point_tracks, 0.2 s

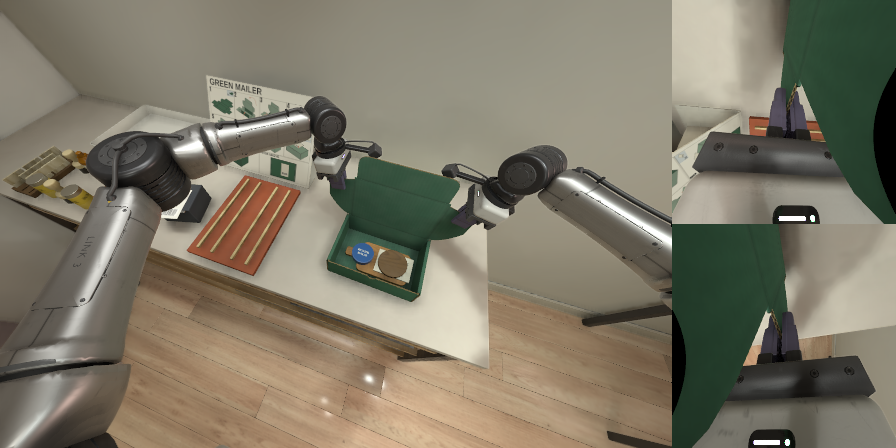R 299 -10 532, -20 47 86, 37 -78 51, 2. L 8 -109 593, 18 60 78, -37 78 -51, 2. Base. Head 18 58. Camera 1467, 0 -53 -85
0: (503.7, 188.2, 0.429)
1: (460.6, 222.4, 0.527)
2: (461.3, 215.3, 0.538)
10: (328.5, 142.1, 0.499)
11: (336.4, 184.8, 0.587)
12: (339.4, 179.2, 0.598)
base: (0.000, 0.000, 0.000)
head: (0.315, 1.012)

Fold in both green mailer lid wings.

0: (502.8, 193.3, 0.423)
1: (459.0, 224.5, 0.524)
2: (461.2, 218.5, 0.533)
10: (327.3, 146.1, 0.491)
11: (336.7, 187.1, 0.583)
12: (338.3, 181.3, 0.594)
